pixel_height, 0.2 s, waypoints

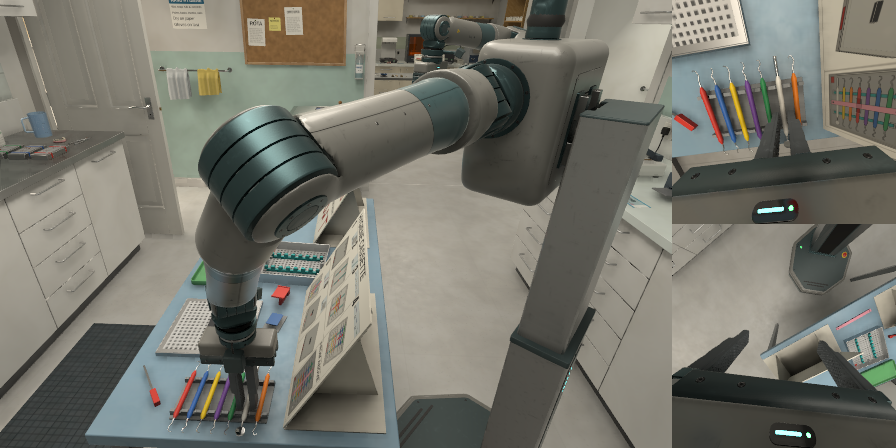R 296 276 1301, 0 100 0, -67 0 -74, 128. L -164 656 518, 0 100 0, 100 0 -4, 14. Base. Camera 682, 0 46 89, 100 -1 0

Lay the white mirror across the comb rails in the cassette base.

R425115406500500500500 L245385057500501500486 B500500500
